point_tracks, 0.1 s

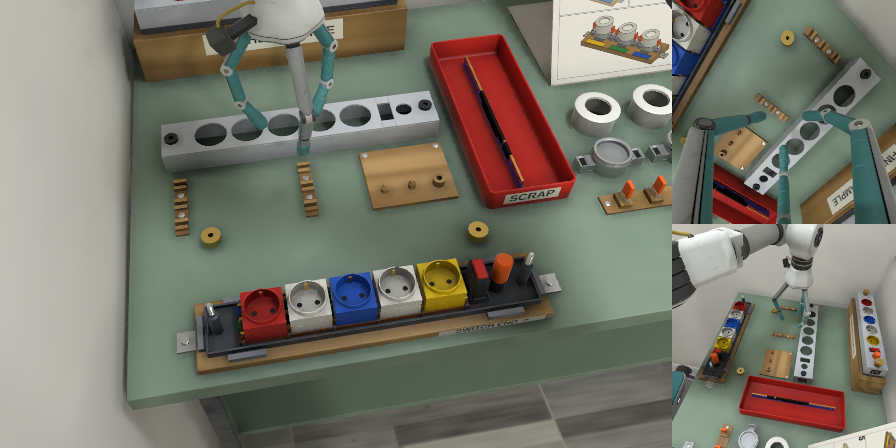R -51 -118 778, 2 60 80, -32 -75 57, 62, tips 0 -37 199, 33 19 199, -32 18 199. Camera 645, -2 -59 -80
0: (284.0, 41.3, 0.682)
1: (302.4, 147.8, 0.755)
2: (282.7, 101.8, 0.802)
3: (0.000, -0.037, 0.199)
4: (0.033, 0.019, 0.199)
5: (-0.032, 0.018, 0.199)

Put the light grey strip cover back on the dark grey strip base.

0: (293.7, 14.3, 0.722)
1: (306.4, 118.4, 0.795)
2: (294.9, 74.4, 0.843)
5: (-0.033, 0.018, 0.199)
